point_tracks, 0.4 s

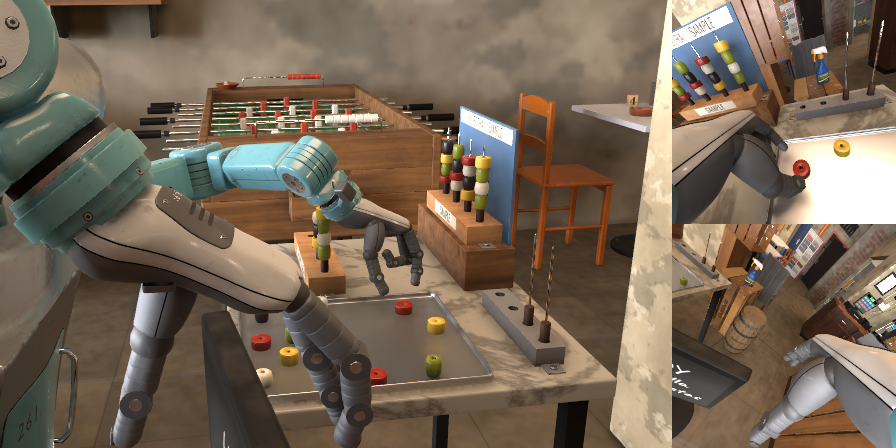R -54 107 371, 1 95 31, 100 -4 9, 96, tips 15 -12 123, 21 106 124, 4 106 125. L 95 87 1020, 22 98 -1, -83 18 -53, 28, tips 15 -17 124, 16 -76 125, 6 -43 74. Base. Camera 447, -1 -95 -31
0: (223.0, 208.0, 0.333)
1: (127.7, 424.9, 0.366)
2: (341.7, 411.8, 0.376)
3: (0.015, -0.012, 0.123)
4: (0.021, 0.106, 0.124)
5: (0.004, 0.106, 0.125)
10: (380.7, 202.7, 1.021)
11: (385.6, 284.2, 1.007)
12: (410.3, 277.0, 1.033)
13: (0.015, -0.017, 0.124)
14: (0.016, -0.076, 0.125)
15: (0.006, -0.043, 0.074)
base: (0.000, 0.000, 0.000)

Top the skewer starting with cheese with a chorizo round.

0: (223.3, 208.3, 0.333)
1: (128.0, 425.2, 0.366)
2: (342.0, 412.1, 0.376)
10: (384.7, 220.0, 1.021)
11: (392.5, 300.8, 1.010)
12: (411.5, 295.0, 1.030)
13: (0.016, -0.024, 0.124)
14: (0.016, -0.069, 0.125)
15: (0.007, -0.044, 0.074)
